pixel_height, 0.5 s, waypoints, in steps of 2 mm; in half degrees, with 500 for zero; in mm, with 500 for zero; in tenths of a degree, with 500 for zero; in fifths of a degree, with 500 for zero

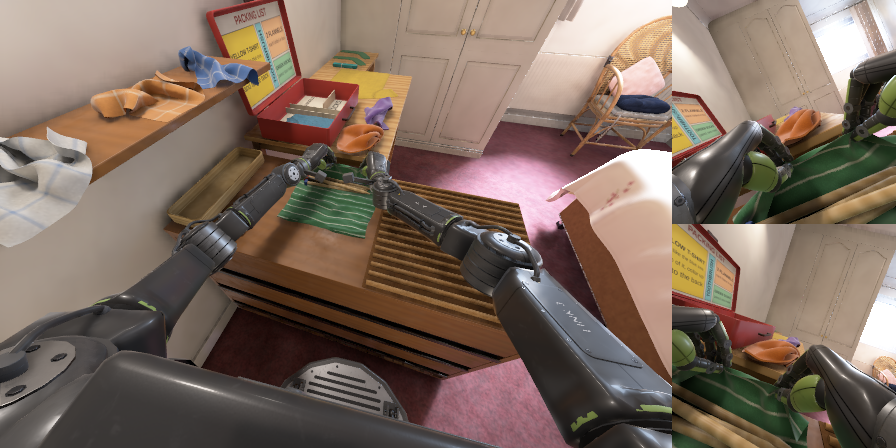R 93 472 641, -24 72 65, 24 -61 76, 0, tips 14 42 125, 21 51 126, 4 49 126, -12 47 122, -27 49 109. L -15 478 684, 47 73 50, -23 65 -73, 0, tips 15 -43 123, 22 -54 125, 4 -54 124, -12 -50 122, -27 -52 109. Base. Head 12 50. Camera 1234, 0 77 64, 100 0 0

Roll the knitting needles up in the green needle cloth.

R362168385499503497500t503519492i500489495m501494497r500500500l500500500 L329161384496500501500t502486494i499511496m500502499r500500500l500500500 B500500500 E499500
